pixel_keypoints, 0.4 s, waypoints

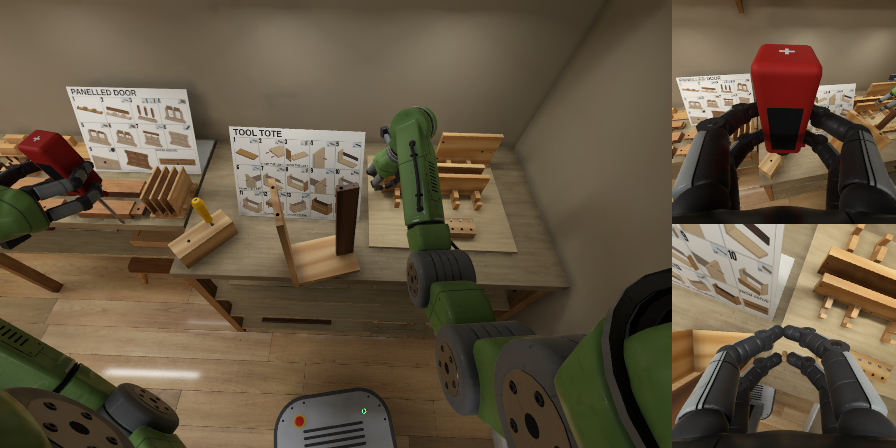R 130 -123 864, -11 29 95, 95 -26 19, 0, tips 19 -7 146, 18 6 146, -18 10 147, -18 -10 147. L -430 -80 505, 20 -57 80, 98 18 -12, 34, tips 19 25 146, 18 -26 145, -18 -26 145, -18 25 146. Base. Camera 1663, 0 -55 -83

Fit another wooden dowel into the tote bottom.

R507364380495408394503404396t500502499i500497498m500495498r500505498 L162485499250429501229423497t500463481i497551467m497550469r497451470
